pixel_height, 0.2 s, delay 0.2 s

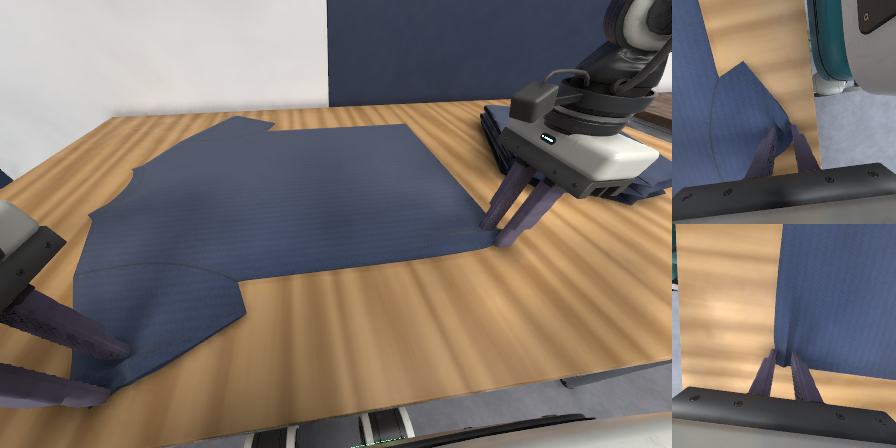R 256 259 244, 0 100 1, -13 -1 99, 27. L -233 258 52, 0 100 0, 13 0 -99, 27. Base. Head -8 45. Camera 273, 0 71 71, 100 0 0

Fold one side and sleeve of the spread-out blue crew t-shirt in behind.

R496231011499500500494 L101372012499500500494 B500500500
